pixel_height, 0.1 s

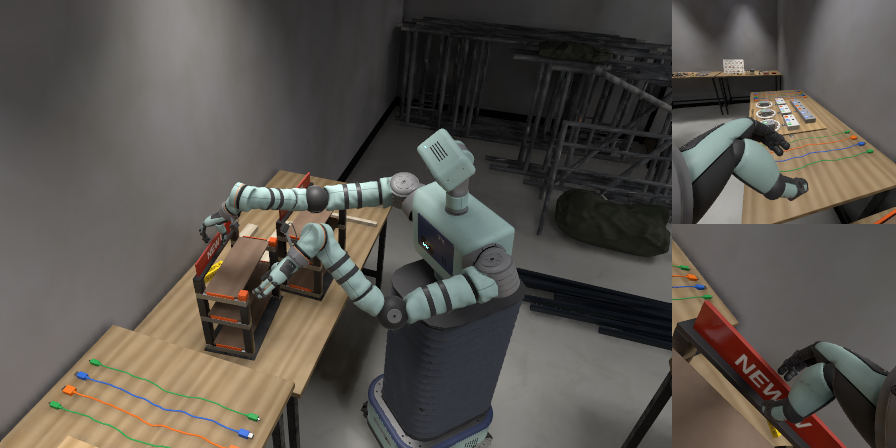R -373 975 1250, -6 100 0, -98 -6 20, 39, tips 13 14 104, 17 65 106, 4 65 105. L -193 926 994, -69 70 15, 22 1 97, 43, tips 13 -11 104, 17 -67 105, 4 -68 105. Base. Camera 1336, 1 59 81, 100 -1 0

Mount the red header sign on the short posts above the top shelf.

R214236384500500500513t500493500i500506500m500507500 L260284409500500500501t500500500i500500500m500500500 B500500500
